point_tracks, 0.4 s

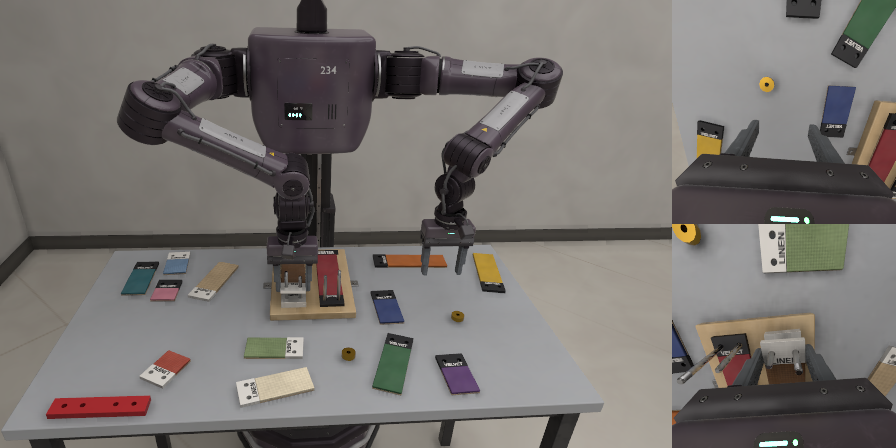R -100 143 1106, -3 88 47, -100 1 -8, 57. L 246 104 1107, -3 89 46, -100 1 -8, 70. Base. Camera 1553, 3 -88 -47
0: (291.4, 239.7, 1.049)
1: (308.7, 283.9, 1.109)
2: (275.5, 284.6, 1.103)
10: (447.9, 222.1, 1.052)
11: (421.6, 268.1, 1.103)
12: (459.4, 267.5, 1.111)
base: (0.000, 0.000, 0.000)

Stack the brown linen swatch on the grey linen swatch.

0: (291.2, 246.6, 1.059)
1: (306.5, 290.3, 1.118)
2: (277.6, 290.9, 1.112)
10: (447.8, 221.7, 1.053)
11: (421.5, 267.7, 1.104)
12: (459.3, 267.1, 1.112)
